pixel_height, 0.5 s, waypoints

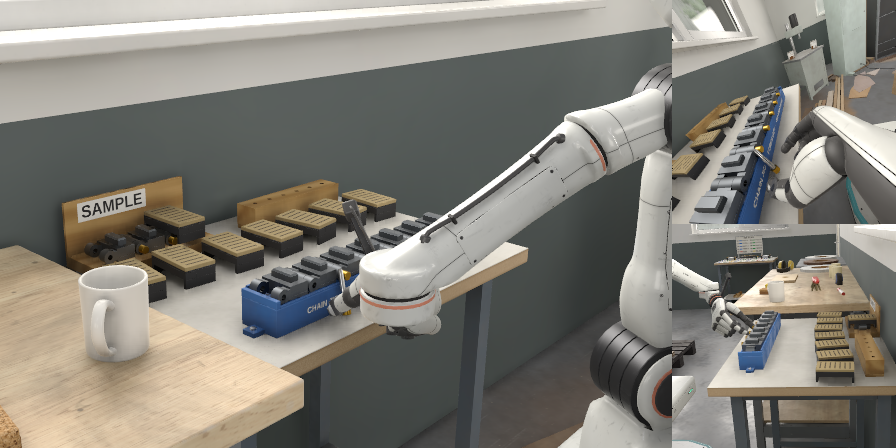R 43 508 1160, -52 57 64, 79 3 61, 31, tips 21 30 177, 22 103 178, 9 62 105, -14 57 94, -30 56 85. Base. Camera 538, 1 32 95, 100 -2 0

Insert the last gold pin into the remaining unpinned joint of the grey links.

R354303025500500500480t500514500i500486500m500500500r500500500l500500500 B500500500
